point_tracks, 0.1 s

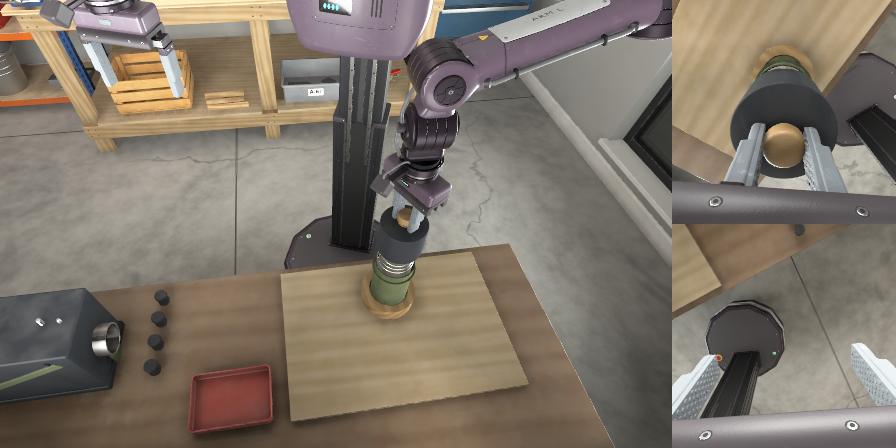R -314 -230 639, -2 62 78, -97 -19 13, 110. L 128 -10 721, -2 62 78, -60 -63 49, 31. Base. Camera 860, 2 -62 -78
0: (110.1, 3.5, 0.545)
1: (178.9, 87.3, 0.631)
2: (106.0, 76.1, 0.648)
10: (416.7, 169.9, 0.626)
11: (395.4, 208.9, 0.733)
12: (414.4, 226.2, 0.708)
base: (0.000, 0.000, 0.000)

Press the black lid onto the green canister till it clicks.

0: (110.0, 3.6, 0.545)
1: (178.8, 87.3, 0.631)
2: (105.8, 76.1, 0.648)
10: (415.1, 175.0, 0.636)
11: (399.8, 217.9, 0.735)
12: (407.3, 224.8, 0.725)
